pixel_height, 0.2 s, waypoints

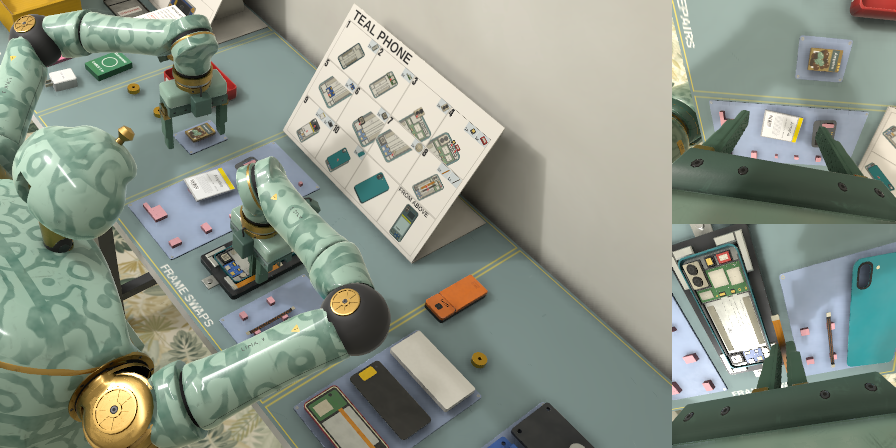R -21 1092 877, -1 100 0, 61 1 -79, 9. L -159 1041 1158, 0 100 -1, 87 0 49, 91. Base. Camera 1145, 7 74 67, 99 -10 0

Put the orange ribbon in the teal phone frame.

R256250053500499500499 L194133103 B500500500
